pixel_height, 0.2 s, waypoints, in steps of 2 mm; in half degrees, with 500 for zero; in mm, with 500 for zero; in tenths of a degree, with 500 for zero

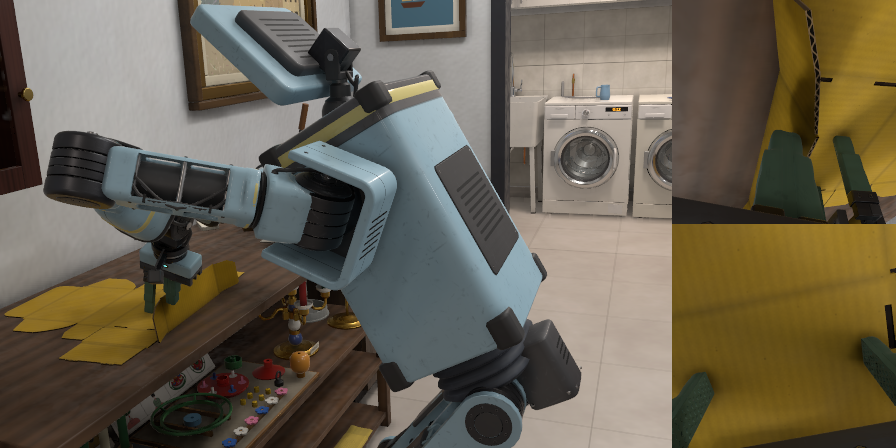R -417 527 1483, -18 98 5, 27 0 96, 110. L -356 474 1331, -16 90 41, -91 -29 28, 0. Base. Camera 1344, -1 25 97, 100 5 0

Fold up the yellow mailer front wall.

R164302402500499499500 L177286448493510491500 B500500500
